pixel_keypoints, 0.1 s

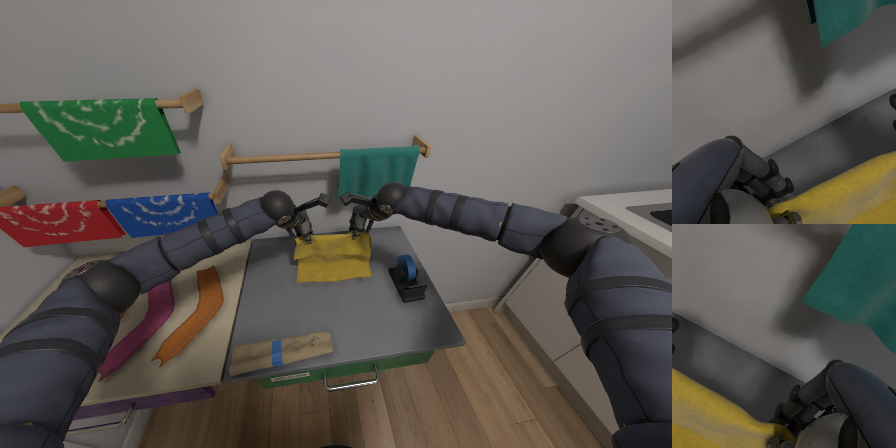R 57 32 700, -22 80 56, -15 -60 79, 1, tips 16 40 123, 21 57 126, 4 56 125, -12 57 120, -27 52 109. L -83 45 683, 23 76 61, 14 60 -79, 1, tips 16 -40 123, 22 -57 125, 4 -56 124, -12 -57 121, -28 -54 109. Base. Head 0 39. Camera 1408, 0 -78 -63

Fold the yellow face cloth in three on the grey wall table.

R527468521517517526516514515t501518492i499487495m500495498r500501501l500500500 L460477522472524527472520516t501483493i498512496m500503499r500500500l500500500 B500500500
